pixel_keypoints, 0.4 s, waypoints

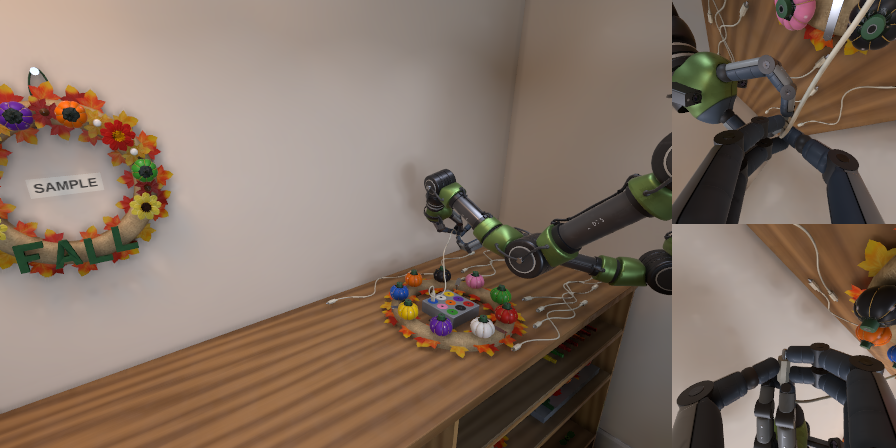R 440 50 1269, -78 14 61, -29 78 -55, 6, tips 0 -13 129, 12 11 130, -12 11 130. L 426 23 1252, 67 56 49, -73 38 57, 0, tips 0 6 144, 12 -7 147, -12 -1 144. Base. Camera 630, -3 -95 -31

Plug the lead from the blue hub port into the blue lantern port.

R654513500620513503619525498t500494500i500506500m500506500 L600479500t500484492i500517492m500507496 B500500500
